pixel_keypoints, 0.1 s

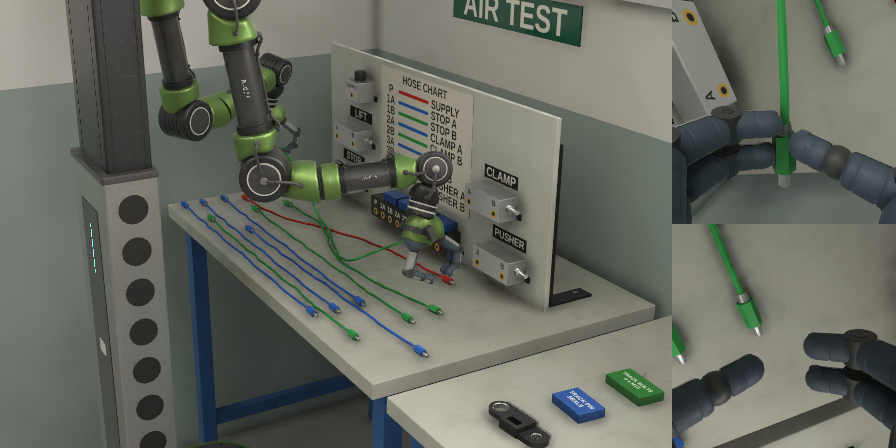R 217 115 2104, 35 88 33, 85 -45 29, 24, tips 0 -21 129, 12 20 131, -12 20 131. L -134 -195 2761, 42 84 34, -91 39 15, 5, tips 0 12 128, 12 -10 130, -12 -12 131. Base. Camera 1776, -1 -94 -35

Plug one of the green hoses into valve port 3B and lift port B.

R584505500593589499612572500t500501499i500500500m500500500 L431327495450387491455383491t500495498i500504498m500506497 B500500500
